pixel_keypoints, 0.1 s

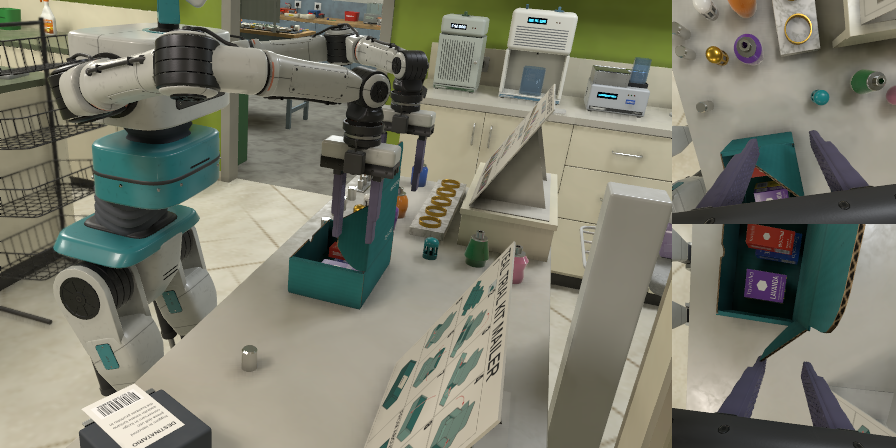R 32 15 1099, -7 92 39, 94 19 -27, 50. L 138 -95 1384, -7 92 38, 94 19 -28, 72. Base. Camera 1415, 8 -92 -38

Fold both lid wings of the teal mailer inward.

R522412512494498518541512513 L561360493576444489534433491 B500500500
